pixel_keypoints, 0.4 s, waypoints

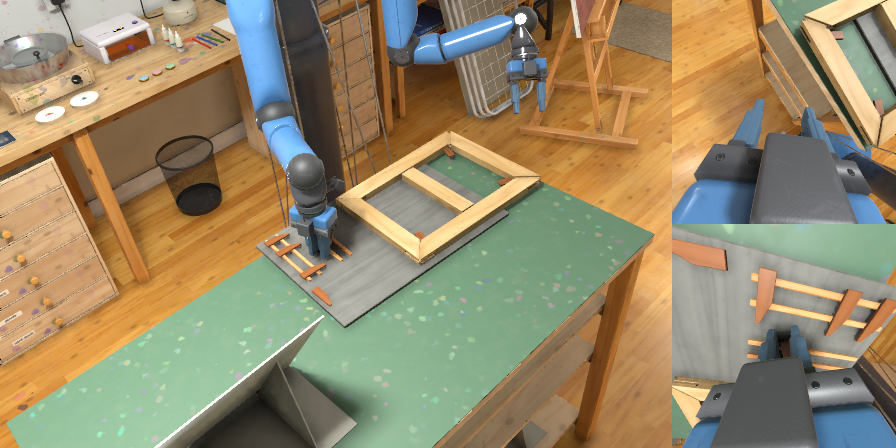R -37 59 1470, 11 75 65, -87 -24 43, 20. L 505 -304 1692, 9 99 5, -99 9 7, 55. Base. Camera 1028, -11 -75 -65

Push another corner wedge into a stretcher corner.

R476468497489530499478527495 L687257500 B500500500
